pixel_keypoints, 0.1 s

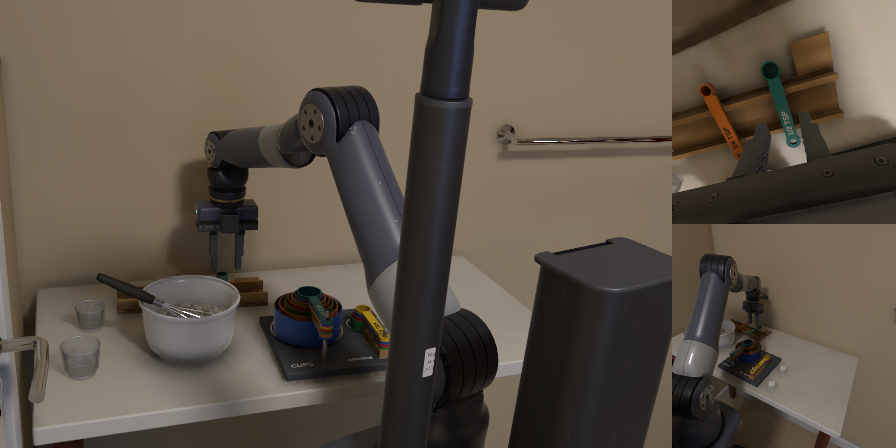R -211 74 1417, -7 94 34, 96 -3 28, 34. Base. Camera 1491, 7 -94 -35

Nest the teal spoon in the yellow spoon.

R391468501376557501404555501 B500500500
